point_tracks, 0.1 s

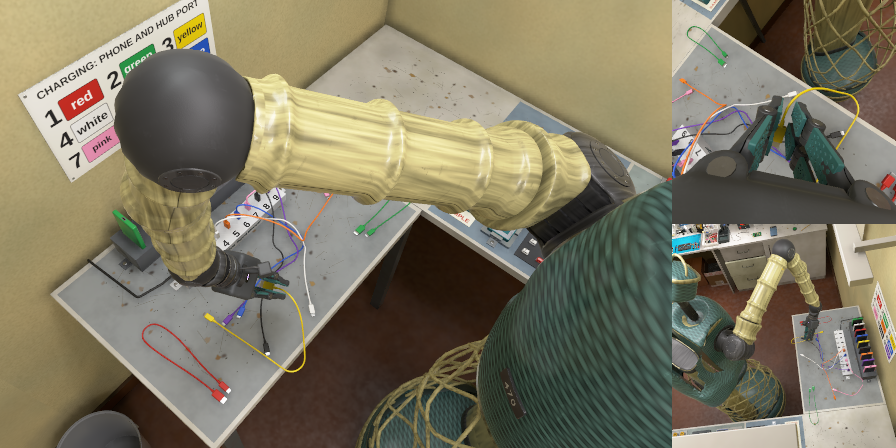R -130 130 1059, 49 29 82, -26 95 -18, 15. Camera 1117, 7 -53 -84
0: (234.6, 273.6, 0.960)
1: (274.5, 277.6, 1.062)
2: (269.8, 294.0, 1.056)

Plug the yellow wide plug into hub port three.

0: (231.5, 268.2, 0.967)
1: (271.8, 272.4, 1.068)
2: (271.3, 284.6, 1.060)
